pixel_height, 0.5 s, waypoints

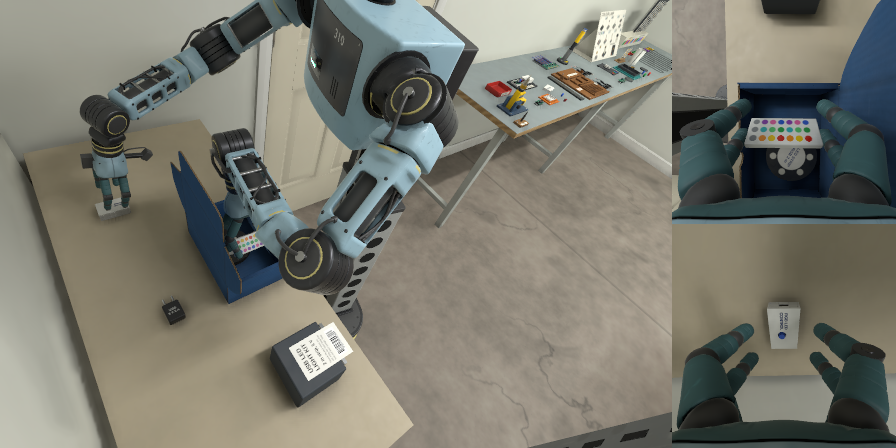R -407 744 627, -14 99 -9, 56 0 -83, 61, tips 19 -39 131, 19 39 131, -19 38 131, -19 -38 131. L -45 678 485, 25 91 -33, -81 1 -58, 68, tips 19 42 131, 19 -42 131, -19 -48 131, -19 48 130. Base. Camera 811, 16 75 64, 98 -21 0

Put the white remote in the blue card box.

R111192066500500500501t500500500i500500500m500500500r500500500 L237233101475500483501t500500500i500499500m500537495r500463495 B500500500
